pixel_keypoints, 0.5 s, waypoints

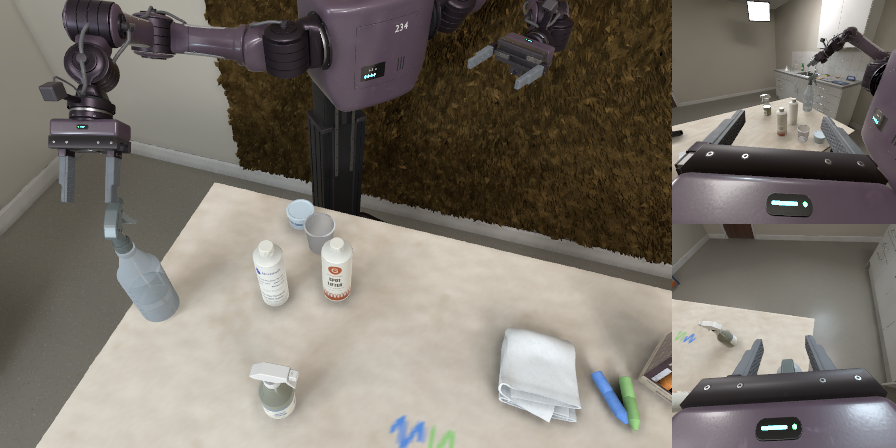R -402 -46 726, -2 100 -1, -100 -2 2, 60. L 337 -321 941, -77 54 -35, -63 -54 55, 110. Camera 928, 0 -63 -78

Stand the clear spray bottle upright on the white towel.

R267375545289481545242479545 L692238500633257500684289500
